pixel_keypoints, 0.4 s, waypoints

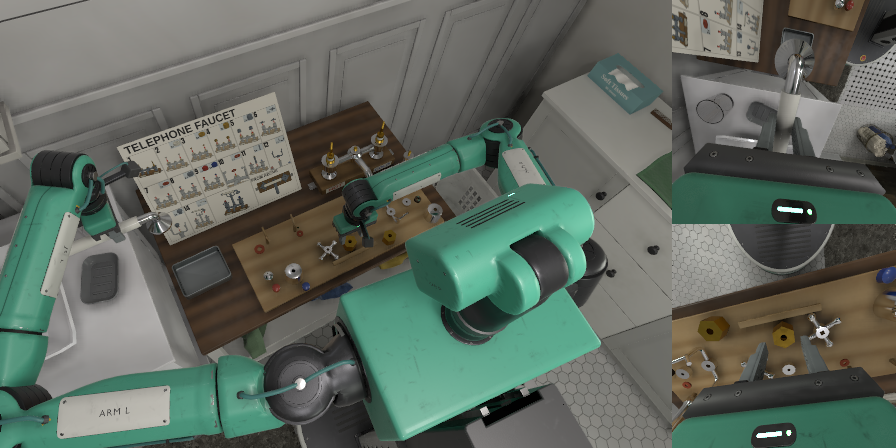R 44 34 1187, -7 47 88, -89 36 -26, 49. L -456 14 862, -7 46 88, 49 78 -38, 23. Base. Camera 1141, 7 -46 -88

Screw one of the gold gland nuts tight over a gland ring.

R517497538523520534503532535 L254464499282514504279503494
